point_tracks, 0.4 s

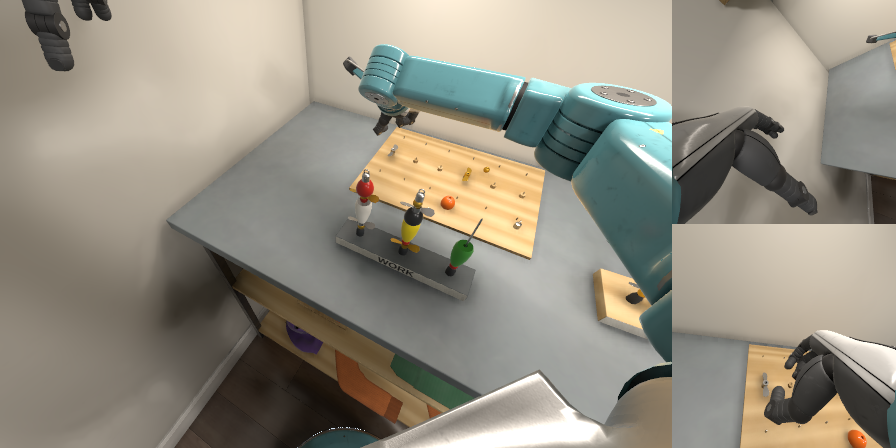R 129 -221 660, -15 33 93, 86 -42 29, 19, tips 17 23 107, 17 70 108, 6 44 74. L -224 -172 248, -14 64 75, 27 76 -59, 96, tips 15 12 123, 21 -106 124, 4 -106 125. Base. Head -19 50. Camera 1327, 0 -64 -77
0: (411.8, 87.1, 0.548)
1: (384.1, 130.1, 0.654)
2: (397.7, 124.6, 0.666)
3: (0.017, 0.023, 0.107)
4: (0.017, 0.070, 0.108)
5: (0.006, 0.044, 0.074)
10: (-40.3, -228.3, 0.158)
11: (56.2, 51.7, 0.214)
12: (92.2, 4.5, 0.283)
13: (0.015, 0.012, 0.123)
14: (0.021, -0.106, 0.124)
15: (0.004, -0.106, 0.125)
base: (0.000, 0.000, 0.000)
head: (-0.333, 0.880)

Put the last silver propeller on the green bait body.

0: (395.7, 98.1, 0.594)
1: (375.7, 134.4, 0.705)
2: (390.4, 131.3, 0.710)
3: (0.017, 0.024, 0.106)
10: (-40.9, -228.4, 0.158)
11: (56.0, 51.7, 0.214)
12: (92.0, 4.6, 0.283)
head: (-0.330, 0.880)
